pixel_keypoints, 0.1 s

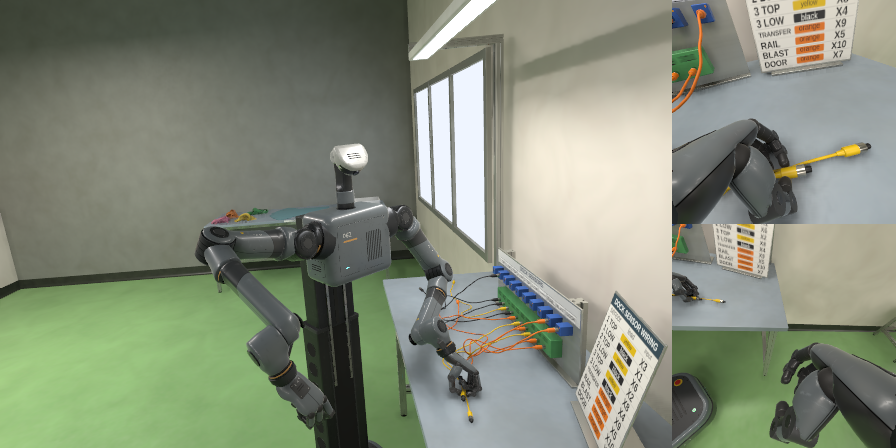R -61 456 1005, -1 81 59, 83 34 -44, 12, tips 18 26 107, 26 66 109, 6 44 75, -13 40 67. L 406 544 1323, -11 97 -22, -99 -11 1, 6, tips 17 -27 108, 25 -55 110, 6 -44 75, -13 -40 67. Base. Camera 849, -9 -97 -22

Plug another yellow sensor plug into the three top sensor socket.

R473739500468775502480788498t500500500i500500500m500500499r500500501 L628693499624751499629753499t500499499i499504498m500500500r500500500 B500500500
